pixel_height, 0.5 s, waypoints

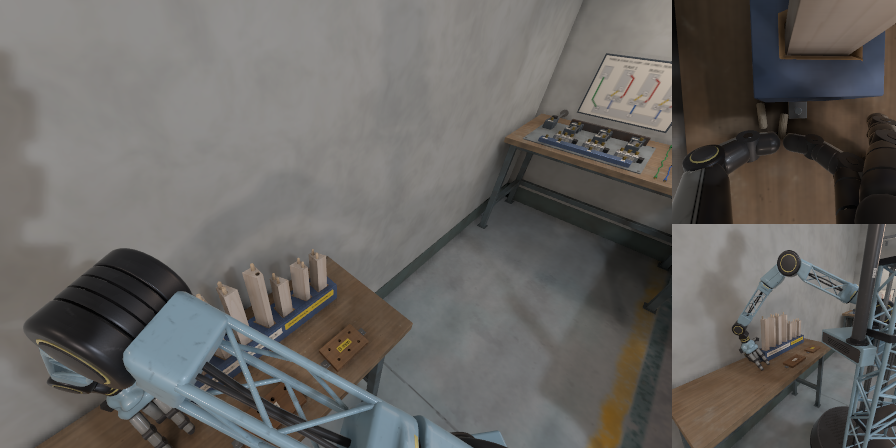R -457 903 334, 26 96 12, 62 -7 -78, 3, tips 0 -17 157, 30 111 168, 0 9 160, -30 117 163. Base. Camera 908, 0 64 77, 100 0 0

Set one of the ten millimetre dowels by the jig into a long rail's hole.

R164403005500500500497t500503499i500495503m500495497r500492506 B500500500
